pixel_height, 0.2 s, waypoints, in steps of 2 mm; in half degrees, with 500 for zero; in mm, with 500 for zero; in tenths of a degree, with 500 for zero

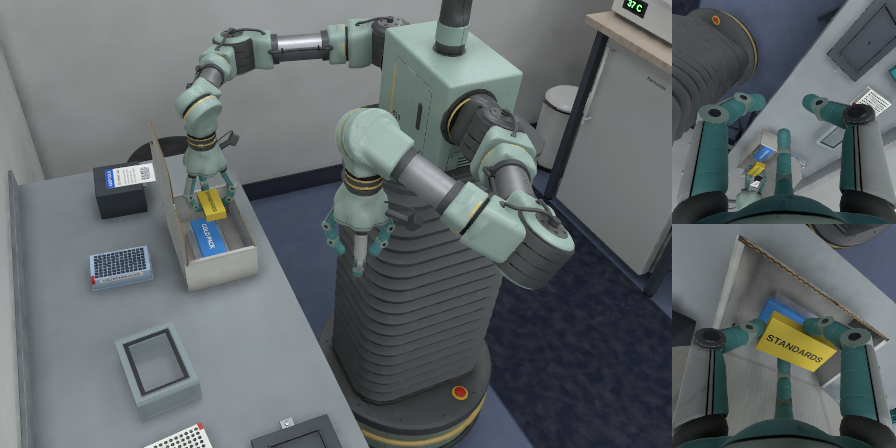R -249 901 1101, 0 100 1, 40 1 -92, 49, tips 0 -32 146, 28 16 146, -28 16 146. L 65 731 757, 0 100 0, 0 0 -100, 49, tips 0 32 147, 28 -16 147, -28 -16 146. Base. Camera 1842, 3 66 75, 100 -4 0

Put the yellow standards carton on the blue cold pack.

R209204468499501500485t500506498i491495497m508496497 L356254555499500501501t500500501i500500500m500499501 B500500500
